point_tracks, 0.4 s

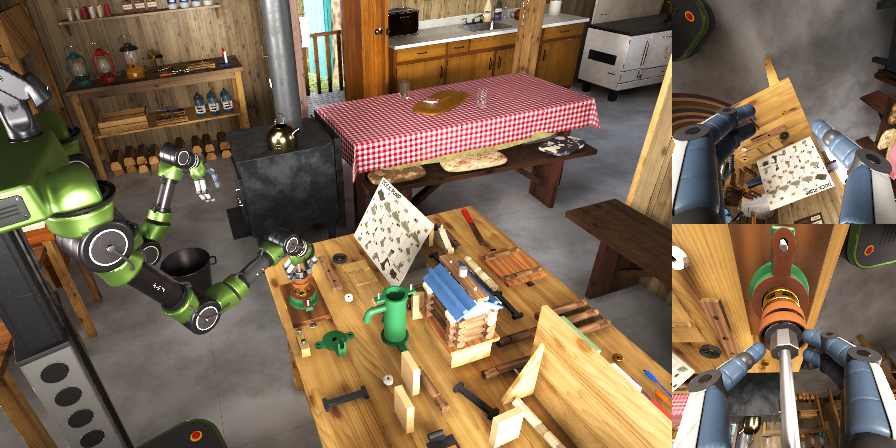R -129 170 1679, -12 61 78, -89 28 -36, 40, tips 0 -29 146, 12 28 147, -12 28 146. L -463 -124 1773, 31 71 64, 17 -70 69, 62, tips 0 40 145, 12 -39 146, -12 -39 147. Base. Camera 1190, -7 -84 -54
0: (301.1, 251.6, 1.585)
1: (306.5, 267.8, 1.689)
2: (291.1, 273.1, 1.668)
3: (0.000, -0.029, 0.146)
4: (0.012, 0.028, 0.147)
5: (-0.012, 0.028, 0.146)
10: (196.9, 165.4, 1.697)
11: (216.3, 183.4, 1.802)
12: (208.7, 197.5, 1.745)
13: (0.000, 0.040, 0.145)
14: (0.012, -0.039, 0.146)
15: (-0.012, -0.039, 0.147)
base: (0.000, 0.000, 0.000)

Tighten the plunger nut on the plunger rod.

0: (302.6, 251.0, 1.586)
1: (306.4, 266.8, 1.691)
2: (291.9, 273.2, 1.665)
10: (196.8, 165.4, 1.697)
11: (216.3, 183.3, 1.802)
12: (208.6, 197.6, 1.745)
